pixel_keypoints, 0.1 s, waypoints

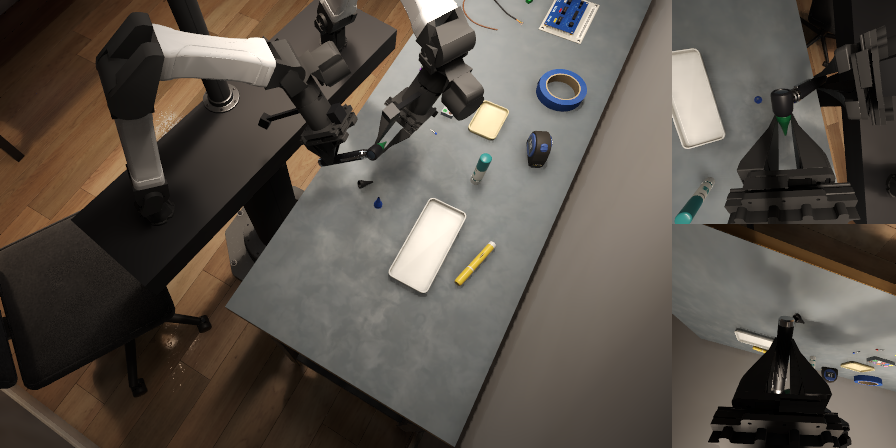R -13 -142 984, 50 64 59, 39 -77 51, 19. L 91 -157 926, -41 54 73, -75 -66 7, 18. Camera 1743, -4 -41 -91

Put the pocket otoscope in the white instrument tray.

R462334499490406502495392497 L576316502534368503556394502
